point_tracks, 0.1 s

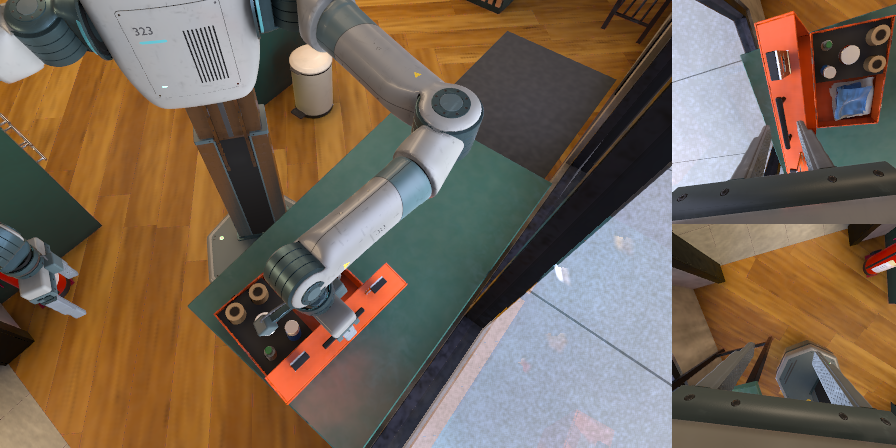R -628 165 973, 1 49 87, -45 -78 44, 100. L 7 189 773, 23 46 86, -67 -56 49, 45. Base. Camera 1103, -1 -49 -87
0: (41.3, 272.7, 0.868)
1: (77.6, 313.7, 0.946)
2: (69.2, 271.2, 0.999)
10: (322.2, 303.8, 0.670)
11: (327.2, 310.8, 0.789)
12: (350.4, 334.0, 0.757)
base: (0.000, 0.000, 0.000)

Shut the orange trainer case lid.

0: (41.3, 272.9, 0.868)
1: (77.6, 313.8, 0.946)
2: (69.2, 271.3, 0.999)
10: (326.9, 308.9, 0.694)
11: (331.2, 315.1, 0.812)
12: (353.8, 337.7, 0.780)
